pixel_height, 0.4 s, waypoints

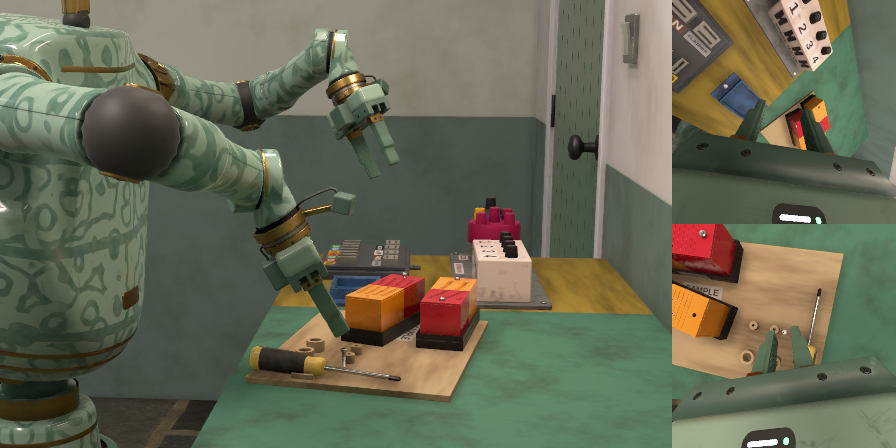R 1 346 1245, 49 87 5, 11 0 -99, 20. L 76 196 1674, 41 87 -27, 48 -46 -75, 50. Base. Camera 414, 0 17 98, 100 0 0

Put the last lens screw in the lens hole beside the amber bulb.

R335327060499501500500 L381163218 B500500500
